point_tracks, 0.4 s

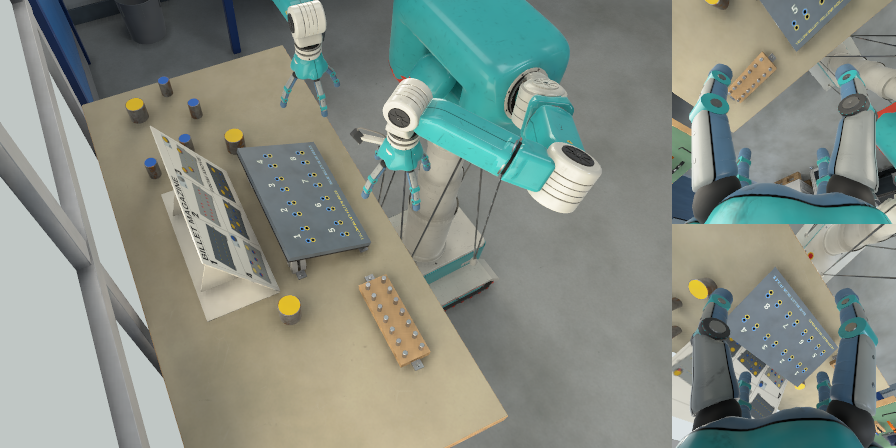R -62 -319 1389, 0 54 84, 48 74 -47, 126, tips 0 -73 123, 72 0 123, 0 72 123, -72 0 123. L 124 -90 1161, 0 54 84, -48 -74 47, 126, tips 0 73 123, 73 0 123, 0 -73 123, -73 0 123. Base. Camera 1303, 0 -54 -84
0: (307.6, 53.3, 1.288)
1: (296.2, 73.7, 1.424)
2: (323.5, 111.6, 1.355)
3: (0.000, -0.073, 0.123)
4: (0.072, 0.000, 0.123)
5: (0.000, 0.072, 0.123)
6: (-0.072, 0.000, 0.123)
10: (401.5, 139.9, 1.059)
11: (377.4, 154.4, 1.195)
12: (415.2, 204.9, 1.126)
13: (0.000, 0.073, 0.123)
14: (0.073, 0.000, 0.123)
15: (0.000, -0.073, 0.123)
16: (-0.073, 0.000, 0.123)
base: (0.000, 0.000, 0.000)

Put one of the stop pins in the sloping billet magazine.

0: (307.6, 52.3, 1.289)
1: (296.3, 72.9, 1.425)
2: (323.5, 110.7, 1.355)
10: (401.3, 139.0, 1.059)
11: (377.1, 153.6, 1.195)
12: (414.9, 204.2, 1.126)
base: (0.000, 0.007, -0.167)
